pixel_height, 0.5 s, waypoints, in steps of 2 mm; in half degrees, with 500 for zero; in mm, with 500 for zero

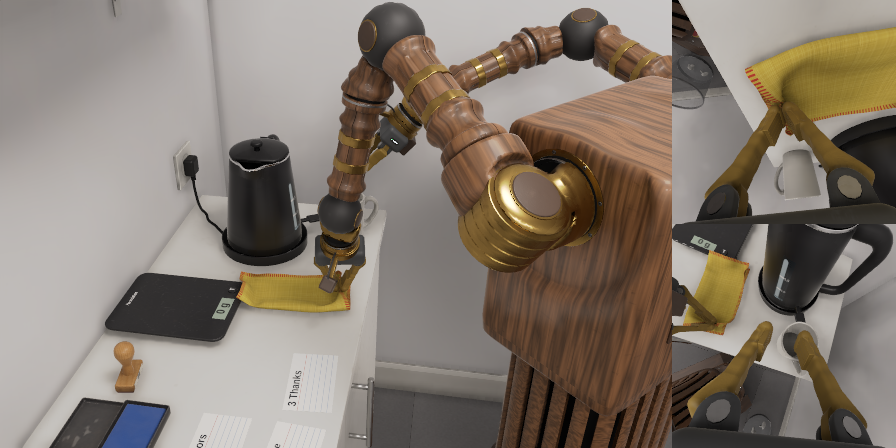R 40 587 1177, -66 75 3, 4 0 100, 29. L 5 747 1014, 0 94 34, -100 0 -1, 0. Camera 1503, 0 52 85, 100 0 0

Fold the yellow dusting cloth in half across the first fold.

R356167458500500500500 L338283378500501500500
